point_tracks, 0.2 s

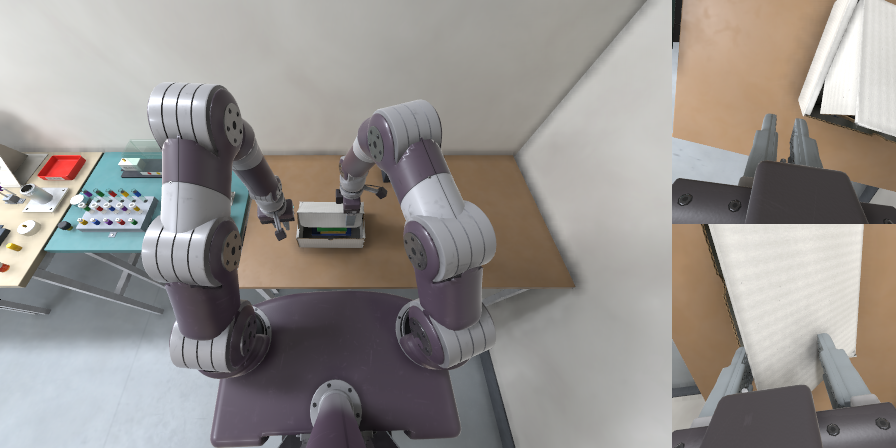R 45 -36 833, 0 49 87, -3 -87 49, 63. L -169 5 795, -1 41 91, 99 -11 6, 16. Base. Camera 851, 0 -49 -87
0: (350.5, 190.4, 0.728)
1: (349.1, 223.0, 0.812)
2: (347.7, 201.9, 0.853)
10: (273.8, 207.0, 0.685)
11: (287.7, 223.8, 0.796)
12: (276.3, 225.1, 0.794)
base: (0.000, 0.000, 0.000)

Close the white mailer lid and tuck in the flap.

0: (350.1, 194.1, 0.736)
1: (349.1, 225.8, 0.820)
2: (347.7, 205.6, 0.860)
10: (263.3, 196.7, 0.706)
11: (278.0, 218.0, 0.811)
12: (266.8, 218.4, 0.810)
